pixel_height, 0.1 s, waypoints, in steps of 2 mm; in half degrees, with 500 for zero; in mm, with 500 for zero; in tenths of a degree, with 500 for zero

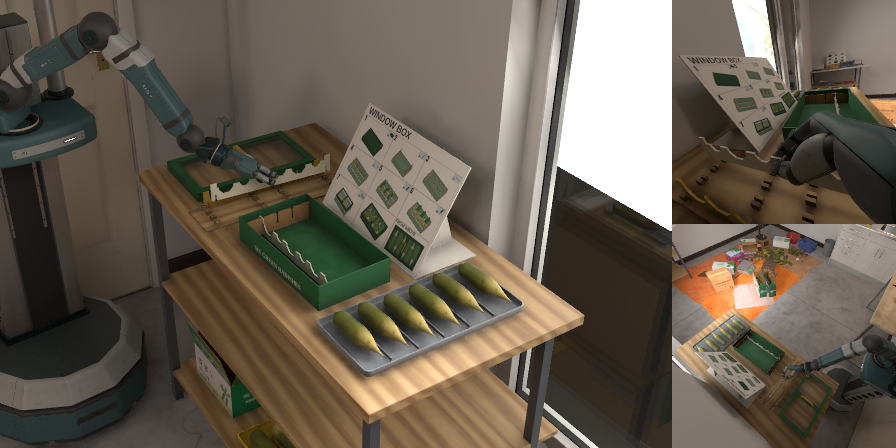R -175 1258 2222, 69 63 37, 54 -9 -84, 0, tips 15 40 124, 21 54 124, 4 52 124. Base. Camera 2199, 0 54 84, 100 0 0

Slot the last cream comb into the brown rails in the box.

R265153488500491500501t500511496i500494497m500496498 B501500500
